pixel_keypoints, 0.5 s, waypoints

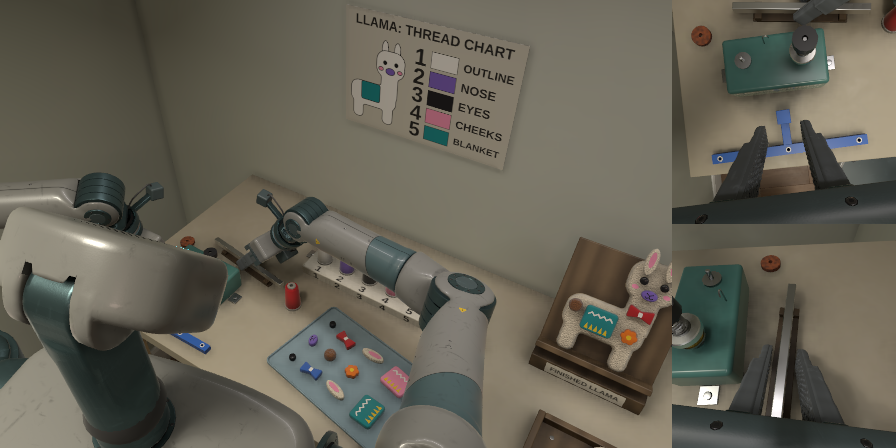R -193 80 1279, -54 34 77, 66 -40 64, 29. L -342 111 1130, 15 58 80, 85 34 -40, 41. Base. Camera 921, -1 -76 -65

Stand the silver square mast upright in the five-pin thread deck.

R436527499410555507416549493 L301533500 B500500500
